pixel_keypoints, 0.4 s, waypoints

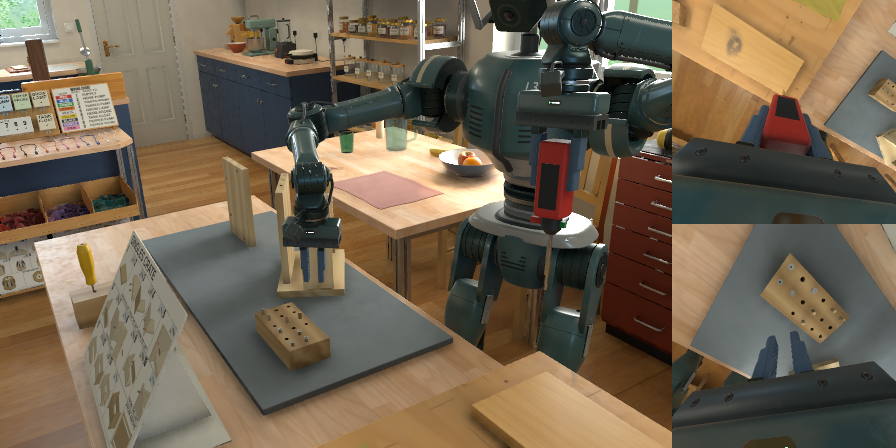R -45 105 1264, 3 92 39, -99 -3 13, 19. L 306 -62 867, -1 97 25, -72 -18 67, 42. Base. Camera 737, -5 -93 -37

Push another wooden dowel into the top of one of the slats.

R459532553472608549454608549 L725301500698427496734435504 B500500500
